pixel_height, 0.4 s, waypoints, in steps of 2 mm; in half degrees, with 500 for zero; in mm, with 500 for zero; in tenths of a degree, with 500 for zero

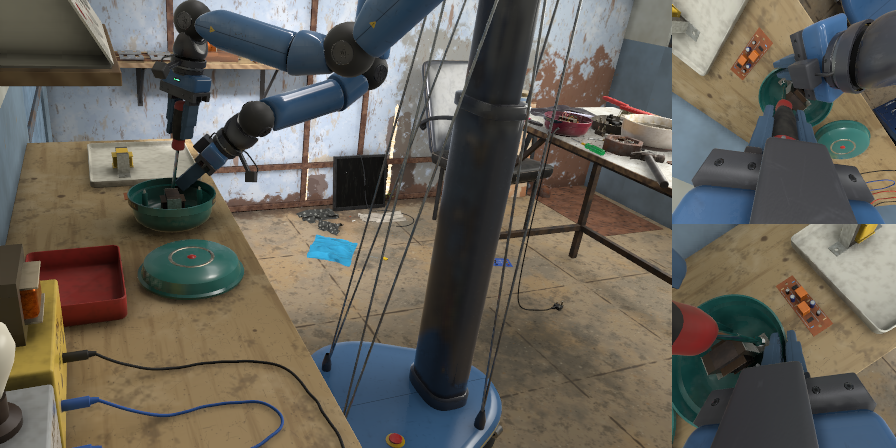R -300 494 1256, -71 71 3, 6 2 100, 11. L -297 365 1217, -14 99 -2, 83 10 -55, 30. Base. Camera 1350, 3 41 91, 100 -8 0

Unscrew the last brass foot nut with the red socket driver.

R183180428502500499489 L180131491501494500470 B500500500
